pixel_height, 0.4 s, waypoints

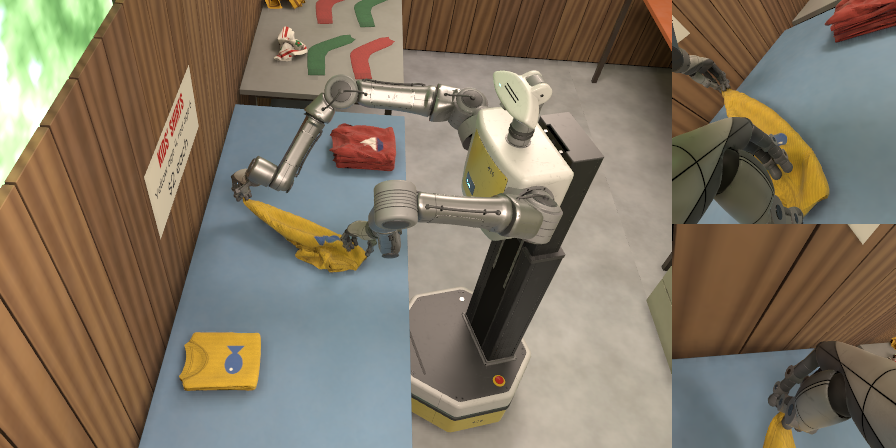R -255 1498 1453, 0 100 0, -60 0 80, 0, tips 21 62 128, 29 62 137, 5 45 129, -11 52 132. L 145 1509 1256, 5 100 -4, 76 -6 -64, 40, tips 14 -22 134, 25 -78 135, 7 -79 135, -12 -79 131. Base. Camera 1590, 3 74 67, 100 -4 0

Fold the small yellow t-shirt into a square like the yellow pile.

R242197092t502525482i491471486m500499500r500501500 L358252035499497500501t500500500i500500500r500500500 B500500500
